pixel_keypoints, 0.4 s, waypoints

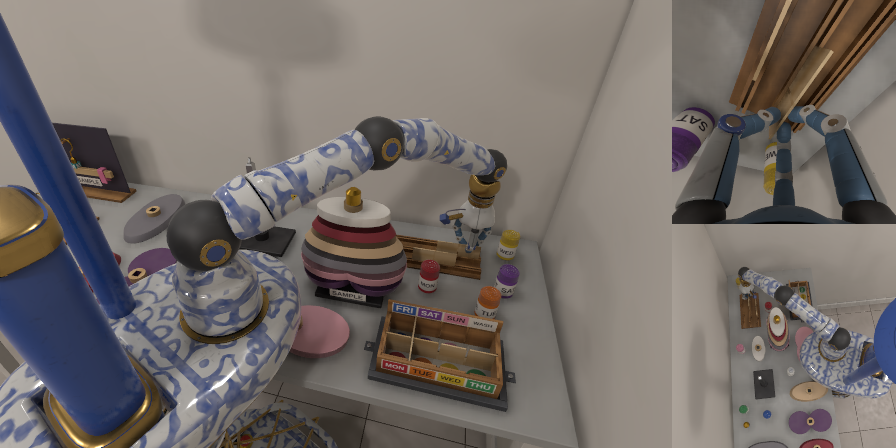R 357 56 1060, 4 75 66, 26 -65 72, 10, tips 0 -13 146, 12 7 147, -11 6 147. Base. Camera 740, -2 -80 -60

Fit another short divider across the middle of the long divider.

R640478500631534503631525497t500501501i493496500m502498499 B500500500
